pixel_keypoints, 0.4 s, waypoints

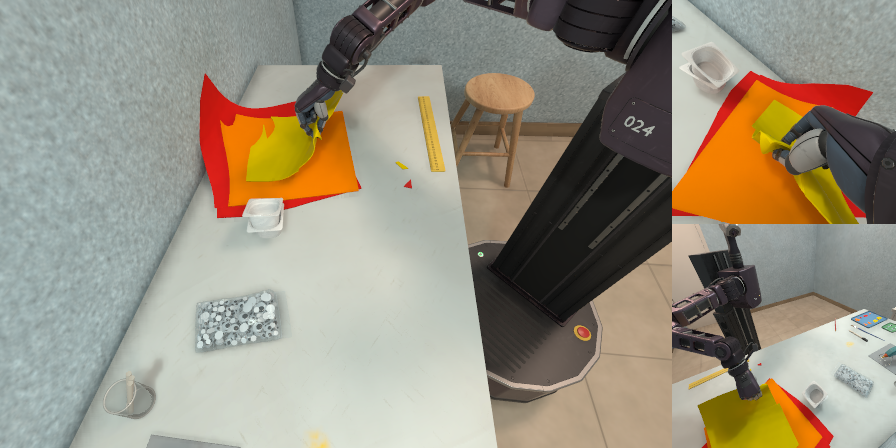R -46 -201 730, 13 69 71, -99 3 15, 0, tips 14 35 102, 14 42 103, 6 38 53, -8 36 47, -18 35 43. Camera 564, -6 -60 -80

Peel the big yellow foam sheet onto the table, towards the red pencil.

R465252445t505534476i508468475m500499500r500499500l500499501
